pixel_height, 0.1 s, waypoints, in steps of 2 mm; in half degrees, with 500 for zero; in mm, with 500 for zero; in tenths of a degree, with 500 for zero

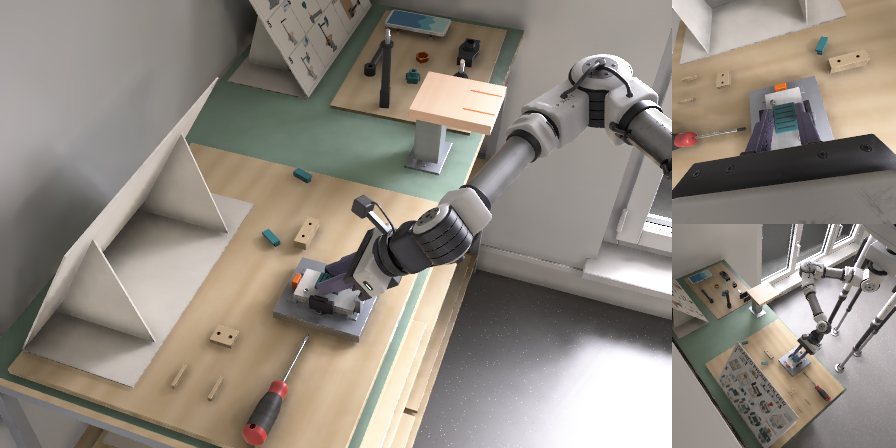R -12 922 829, -69 68 26, 36 1 93, 31. Base. Camera 1841, 0 70 72, 100 0 0

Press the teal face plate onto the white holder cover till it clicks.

R329277460500500500469 B500500500
